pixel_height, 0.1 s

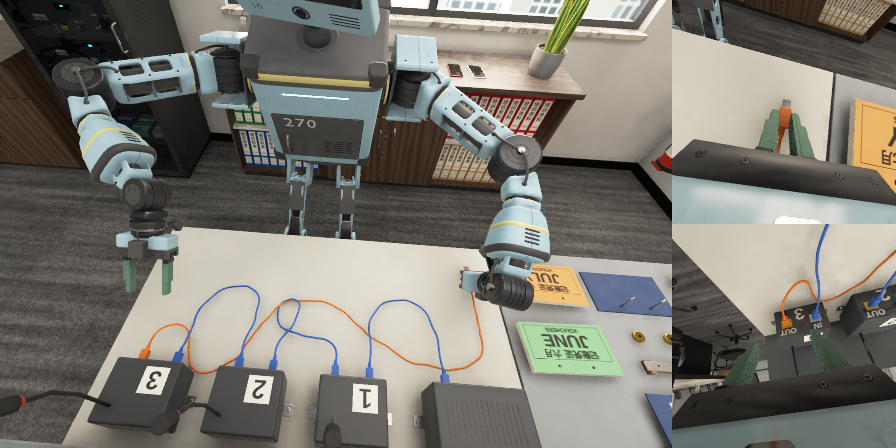R -397 644 338, -5 74 -67, 100 0 -7, 70. L 403 758 453, 4 76 65, 100 -1 -6, 15. Base. Camera 789, 3 77 64, 100 -3 0

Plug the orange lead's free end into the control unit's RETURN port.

R148287145 L471275042500482500485
